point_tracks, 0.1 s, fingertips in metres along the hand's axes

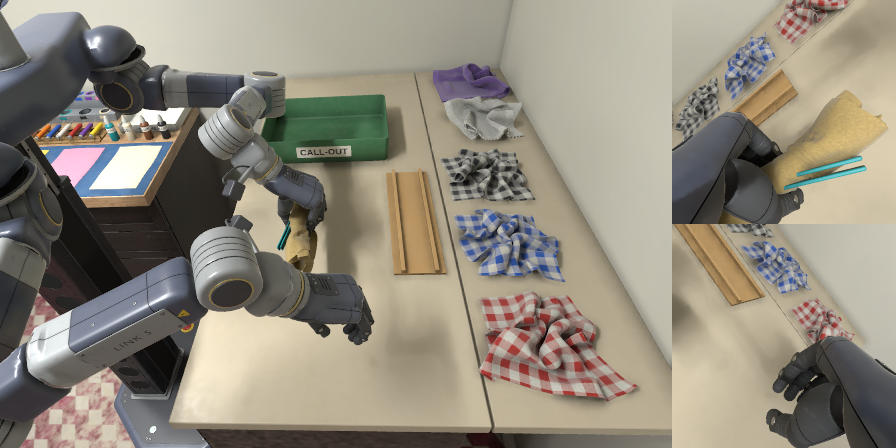R -1 149 613, 7 71 70, 92 -31 23, 17, tips 15 31 124, 21 63 125, 4 62 126, -13 63 122, -28 64 109. L -58 11 799, 3 71 70, -100 -2 7, 4, tips 16 -28 124, 21 -49 125, 5 -44 124, -12 -53 121, -28 -50 110. Base. Camera 641, -7 -72 -70
0: (327.4, 272.8, 0.530)
1: (322.6, 328.6, 0.609)
2: (345.4, 319.5, 0.617)
3 thumb: (0.015, 0.031, 0.124)
4 index: (0.021, 0.063, 0.125)
5 middle: (0.004, 0.062, 0.126)
6 ring: (-0.013, 0.063, 0.122)
7 little: (-0.028, 0.064, 0.109)
10: (299.0, 179.9, 0.715)
11: (298.9, 228.9, 0.799)
12: (311.1, 229.1, 0.798)
13 thumb: (0.016, -0.028, 0.124)
14 index: (0.021, -0.049, 0.125)
15 middle: (0.005, -0.044, 0.124)
16 ring: (-0.012, -0.053, 0.121)
17 little: (-0.028, -0.050, 0.110)
base: (0.000, 0.000, 0.000)

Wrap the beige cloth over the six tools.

0: (327.3, 272.9, 0.530)
1: (322.5, 328.8, 0.609)
2: (345.5, 319.5, 0.617)
3 thumb: (0.015, 0.030, 0.124)
7 little: (-0.028, 0.065, 0.110)
10: (307.5, 183.3, 0.719)
11: (299.2, 230.8, 0.803)
12: (309.5, 232.0, 0.803)
13 thumb: (0.016, -0.039, 0.122)
14 index: (0.020, -0.041, 0.122)
15 middle: (0.005, -0.043, 0.124)
17 little: (-0.027, -0.049, 0.109)
